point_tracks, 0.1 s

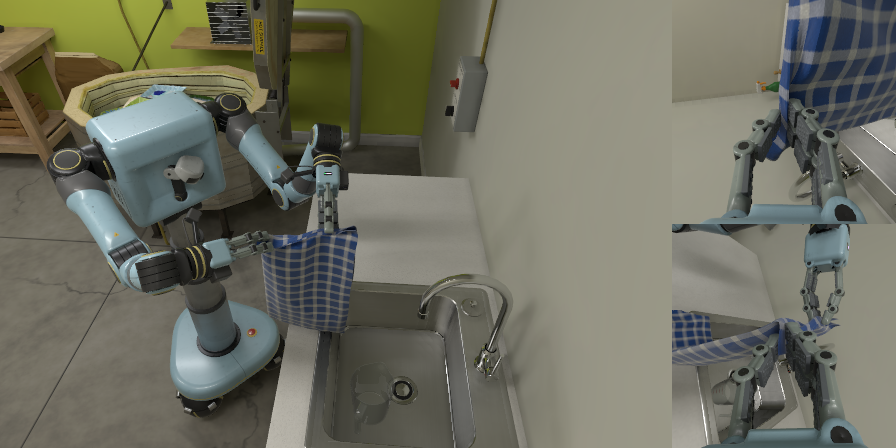R -151 41 968, 75 -21 63, 53 -39 -75, 3. L -16 15 987, 3 94 -34, -5 34 94, 5. Camera 2031, -1 -74 -68
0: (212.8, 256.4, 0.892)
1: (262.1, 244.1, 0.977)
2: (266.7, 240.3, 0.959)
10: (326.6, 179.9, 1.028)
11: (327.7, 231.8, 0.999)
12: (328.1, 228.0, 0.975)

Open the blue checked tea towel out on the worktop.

0: (208.4, 274.3, 0.894)
1: (260.1, 263.2, 0.974)
2: (263.9, 260.6, 0.959)
10: (325.2, 198.0, 1.025)
11: (326.4, 250.7, 0.997)
12: (326.7, 247.5, 0.974)
